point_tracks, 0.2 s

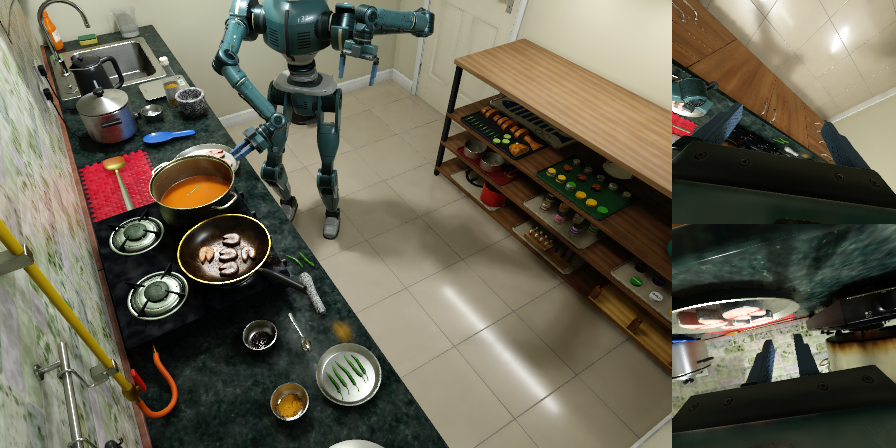R -385 -266 1699, -78 63 -6, 54 61 -59, 28. L 72 -523 1585, -14 86 49, 89 33 -32, 110. Base. Camera 1992, 0 -69 -72
0: (259.5, 134.8, 1.706)
1: (232.5, 150.8, 1.713)
2: (237.5, 157.2, 1.685)
10: (360.9, 42.0, 1.525)
11: (371.7, 81.6, 1.564)
12: (339.0, 73.4, 1.605)
base: (0.000, 0.000, 0.000)

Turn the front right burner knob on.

0: (259.6, 134.9, 1.705)
1: (232.6, 151.0, 1.712)
2: (237.6, 157.4, 1.684)
10: (361.2, 42.4, 1.525)
11: (372.0, 81.9, 1.564)
12: (339.3, 73.7, 1.605)
base: (0.015, 0.021, -0.006)
